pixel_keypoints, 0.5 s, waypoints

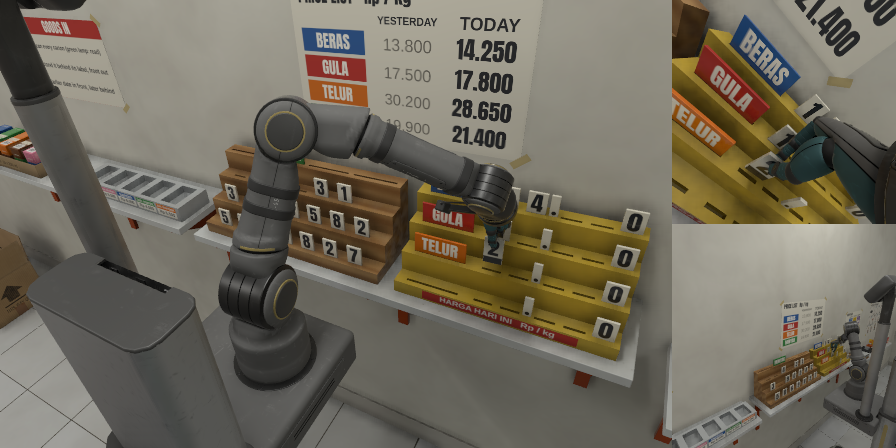R 302 30 915, 13 78 62, 56 -57 60, 0, tips 12 30 105, 14 44 106, 5 36 60. Base. Camera 1585, -9 -81 -57

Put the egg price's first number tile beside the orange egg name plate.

R663448514655531509659523509t500504499i500500500m500500500 B500500500
